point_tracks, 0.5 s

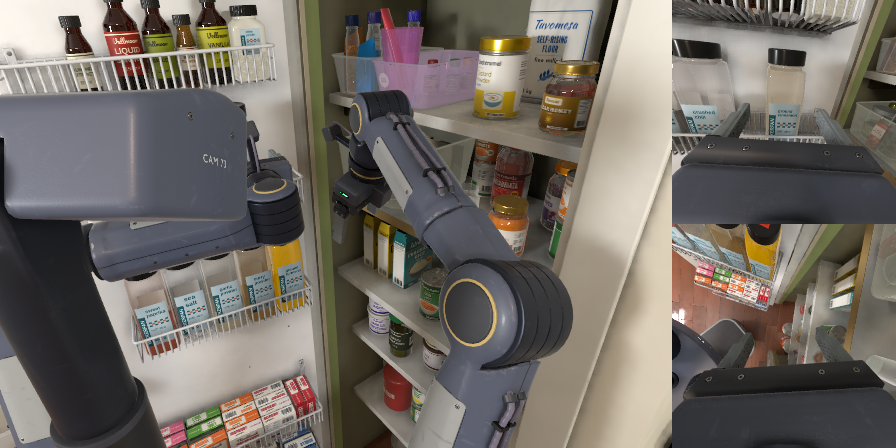R 37 -6 738, -11 65 75, 64 -53 55, 90. L -163 -109 709, -38 -42 82, 92 -21 32, 96. Camera 1648, -4 -88 -47
0: (366.9, 170.4, 0.647)
1: (336.1, 236.3, 0.708)
2: (373.6, 204.3, 0.768)
10: (256.8, 183.8, 0.610)
11: (274.0, 155.3, 0.728)
12: (207.5, 165.8, 0.691)

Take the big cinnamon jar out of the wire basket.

0: (366.4, 170.2, 0.648)
1: (336.0, 236.3, 0.708)
2: (373.3, 204.2, 0.769)
10: (261.4, 173.6, 0.615)
11: (272.4, 149.1, 0.735)
12: (207.4, 161.1, 0.691)
